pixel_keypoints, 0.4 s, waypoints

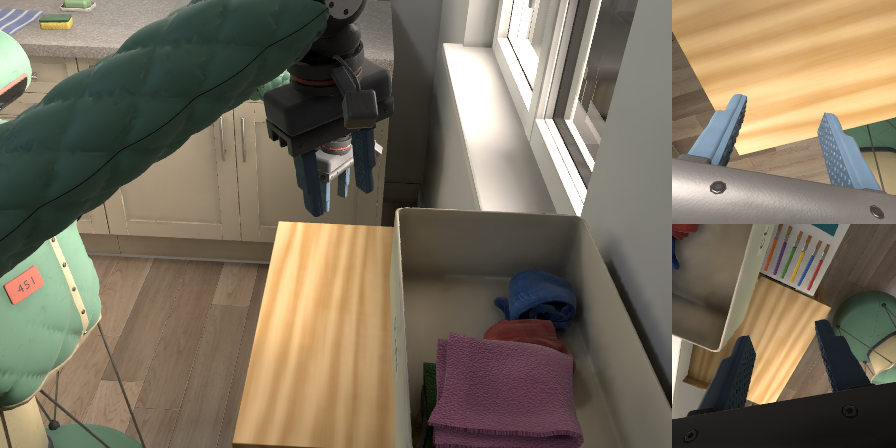R 3 -34 691, 9 78 62, -83 40 -38, 50. L -5 -55 1470, -3 83 56, -54 46 -70, 60. Camera 933, 3 -83 -56

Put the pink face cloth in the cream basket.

R472283579510424564451452570 L498386500
